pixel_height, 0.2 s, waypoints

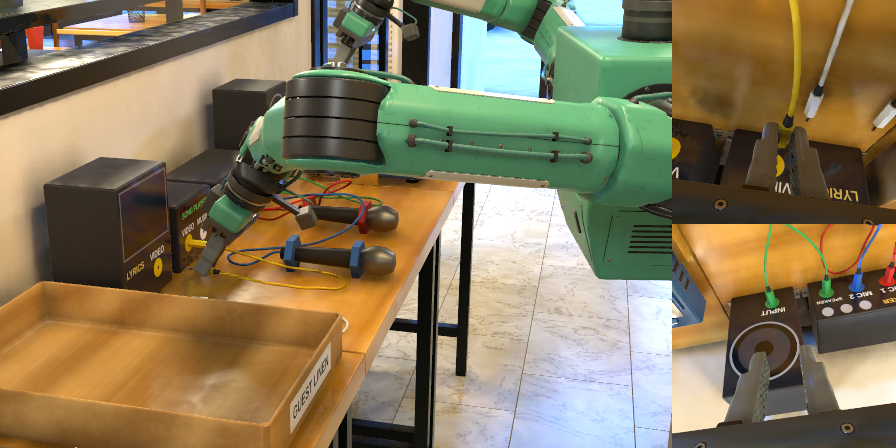R -3 287 1783, -48 87 12, -27 -1 -96, 25. L -189 488 1295, -49 86 13, -25 0 -97, 10. Base. Camera 541, 0 31 95, 100 0 0

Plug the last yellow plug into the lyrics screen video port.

R333071254 L200264051500501500490 B500500500
